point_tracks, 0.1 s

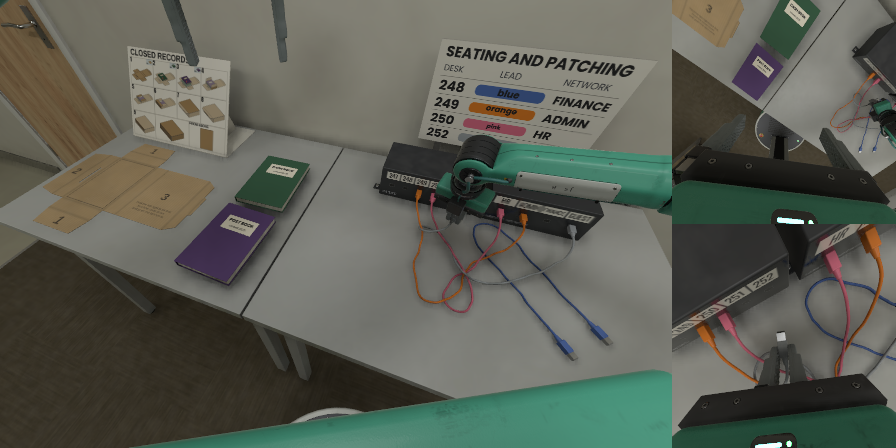R 298 -18 703, 16 49 86, 79 46 -41, 13. L -134 -233 380, 0 66 75, 99 -9 8, 110. Base. Camera 583, 0 -66 -75
0: (464.8, 187.4, 0.600)
1: (447.2, 213.0, 0.710)
2: (459.8, 218.9, 0.696)
10: (206.0, -78.3, 0.291)
11: (284.5, 49.4, 0.386)
12: (186.8, 53.4, 0.375)
base: (0.000, 0.000, 0.000)

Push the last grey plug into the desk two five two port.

0: (478.7, 189.7, 0.606)
1: (457.8, 215.3, 0.714)
2: (466.0, 217.5, 0.709)
10: (206.0, -78.5, 0.290)
11: (284.6, 49.3, 0.386)
12: (186.9, 53.3, 0.375)
